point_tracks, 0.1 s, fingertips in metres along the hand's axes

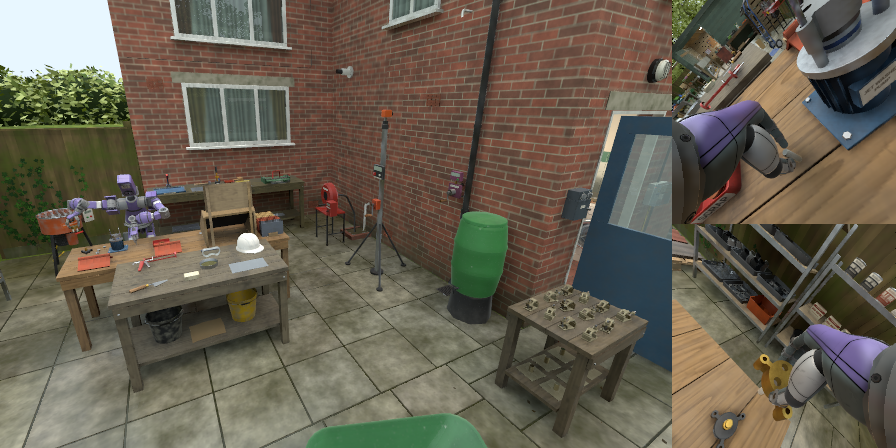R -2399 20 2997, -5 95 30, -72 18 -68, 42, tips 15 17 125, 24 76 126, 6 72 126, -10 43 56. L -2000 172 3268, 8 92 37, -38 -32 87, 10, tips 15 -29 124, 15 -64 126, 6 -44 74, -10 -40 66. Base. Camera 2097, 1 -94 -34
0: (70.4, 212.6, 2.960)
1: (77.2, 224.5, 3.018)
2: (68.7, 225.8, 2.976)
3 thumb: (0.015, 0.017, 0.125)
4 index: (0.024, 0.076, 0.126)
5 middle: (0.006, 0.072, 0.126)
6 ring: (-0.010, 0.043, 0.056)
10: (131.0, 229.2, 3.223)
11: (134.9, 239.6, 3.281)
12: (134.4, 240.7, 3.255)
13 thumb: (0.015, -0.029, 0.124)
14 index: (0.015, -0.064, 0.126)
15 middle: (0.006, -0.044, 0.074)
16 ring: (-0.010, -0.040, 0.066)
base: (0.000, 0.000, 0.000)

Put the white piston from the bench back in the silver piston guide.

0: (70.4, 212.3, 2.960)
1: (76.1, 224.5, 3.012)
2: (69.8, 225.4, 2.981)
3 thumb: (0.016, 0.041, 0.120)
4 index: (0.022, 0.064, 0.124)
5 middle: (0.006, 0.060, 0.122)
10: (131.0, 229.1, 3.225)
11: (134.9, 239.7, 3.279)
12: (134.5, 240.6, 3.258)
13 thumb: (0.015, -0.032, 0.124)
14 index: (0.016, -0.058, 0.126)
16 ring: (-0.010, -0.041, 0.065)
